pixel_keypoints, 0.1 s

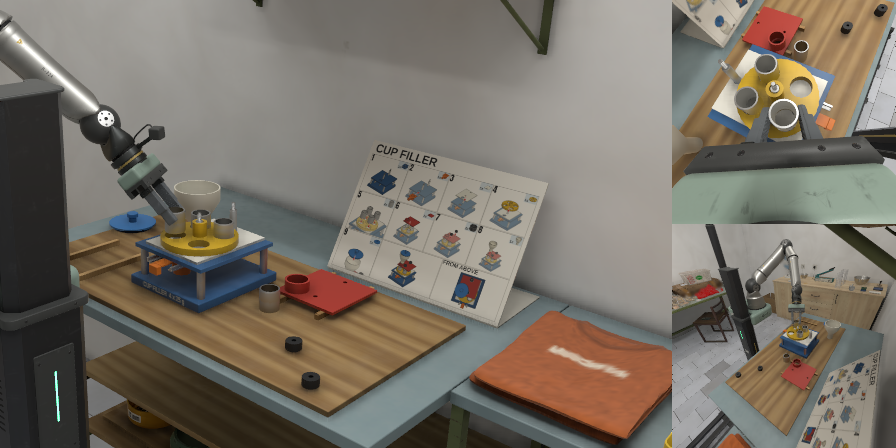R -320 -20 1769, 61 77 18, -16 34 -93, 39. Base. Camera 1590, 5 -93 -35

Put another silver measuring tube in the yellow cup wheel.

R299415501342479498334492503 B500500500
